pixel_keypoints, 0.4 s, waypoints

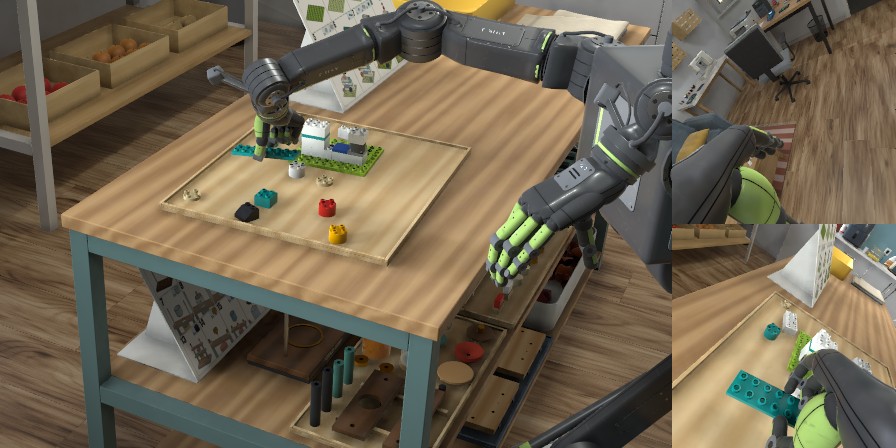R -130 -129 1965, -18 83 53, 35 -45 82, 16, tips 17 25 107, 18 67 108, 6 44 63, -10 42 56, -22 42 51. L 240 45 1214, -4 87 49, 98 -6 19, 96, tips 15 12 123, 21 -106 124, 4 -106 125, -13 -107 122, -28 -104 102. Base. Camera 912, 4 -87 -49

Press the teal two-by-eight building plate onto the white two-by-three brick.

R491272525474357528479352522t500503498i500496498m500500500r500500500l500500500 L720417501751551501658560501 B500500500
